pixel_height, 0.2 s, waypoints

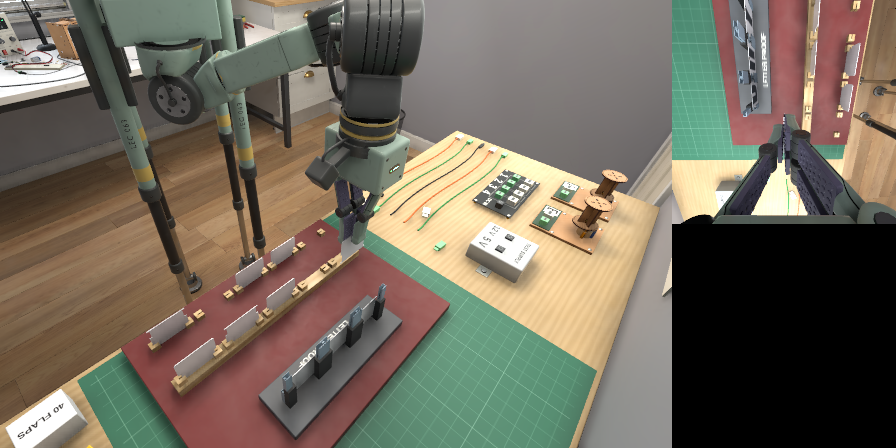R 41 326 360, -1 100 1, -73 -1 68, 0. Base. Camera 487, 3 66 75, 100 -4 0

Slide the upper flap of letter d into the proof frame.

R363250164499500499500 B500500500
